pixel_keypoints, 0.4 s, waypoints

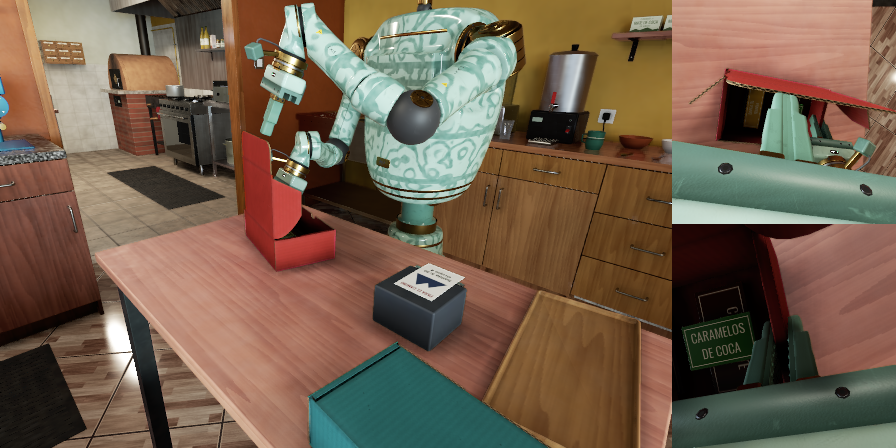R -172 -30 1050, -46 88 9, -47 -33 82, 9. L -146 -201 795, -39 87 31, -46 -48 75, 0. Base. Camera 414, 2 -93 -37

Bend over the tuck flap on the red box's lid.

R456426501438485505436482499 L449276501428358500431362500 B500500500
